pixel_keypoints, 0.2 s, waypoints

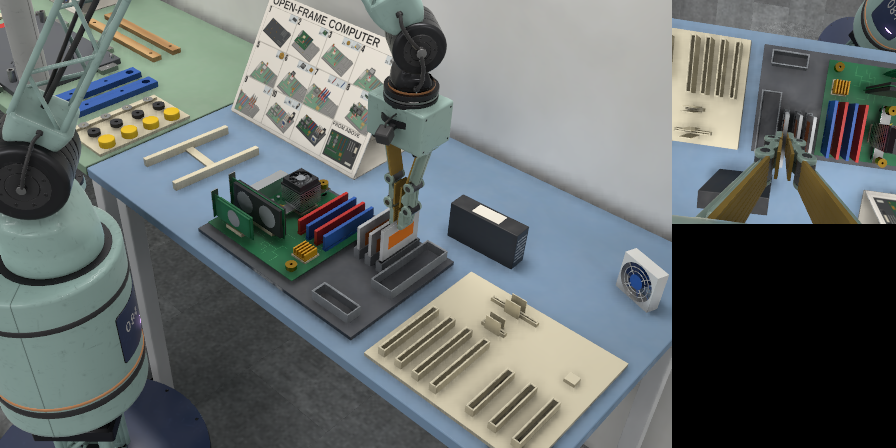R 118 -18 1413, -1 79 61, -71 -44 55, 6. Base. Camera 1744, 1 -79 -61

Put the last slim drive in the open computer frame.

R567410506568496507560489505 B500500500
